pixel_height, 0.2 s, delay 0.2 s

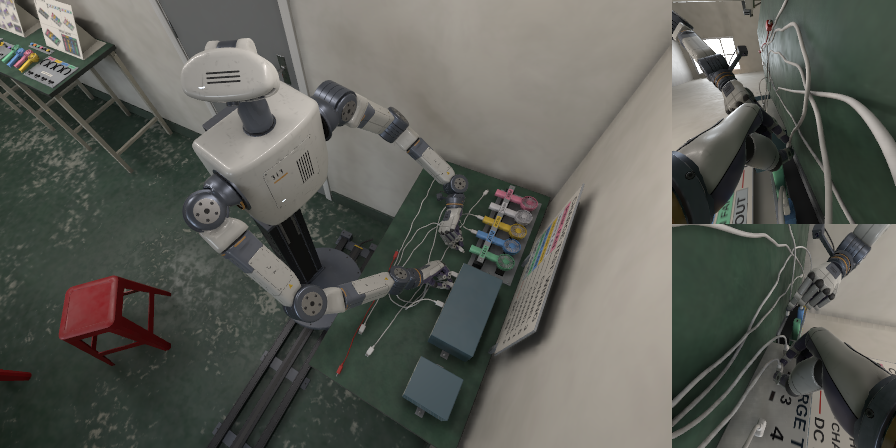R 252 1164 418, 73 58 -36, 45 -2 89, 2, tips 16 35 124, 16 59 125, 6 45 62, -10 43 56, -22 41 51. L 318 1189 570, 47 58 -67, 80 4 60, 0, tips 14 -36 124, 16 -58 125, 7 -45 62, -10 -42 56, -22 -41 51. Base. Camera 1214, -10 86 50, 99 11 0

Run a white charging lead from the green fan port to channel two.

R447282050500500500498t503533484i508462476r500500500l501499501 L456242039497471499499t503483494i503516493m500500500r499498499l501501501 B500500500
